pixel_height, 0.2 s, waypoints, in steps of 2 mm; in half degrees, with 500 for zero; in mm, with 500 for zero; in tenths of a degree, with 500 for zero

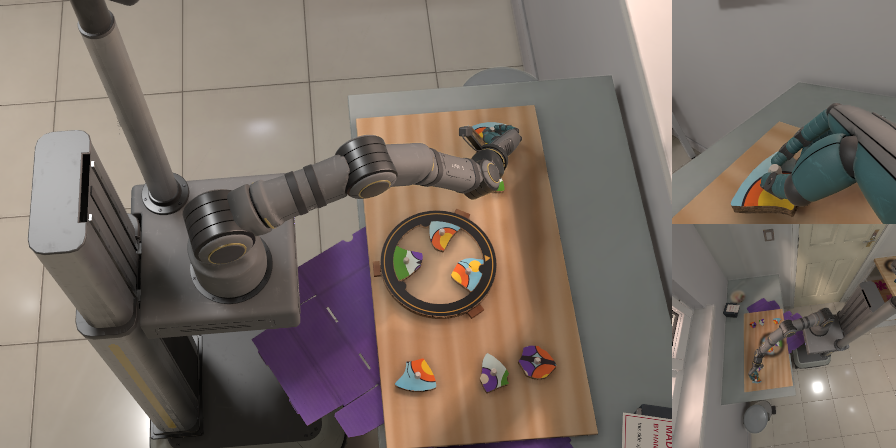R 273 1689 1048, -24 64 73, 95 0 31, 3, tips 12 28 104, 13 49 105, 5 37 60. Base. Camera 2503, -3 90 44, 100 3 0

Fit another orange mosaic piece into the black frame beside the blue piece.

R492126420500520500497t500503499i500497499m500500500 B500500500
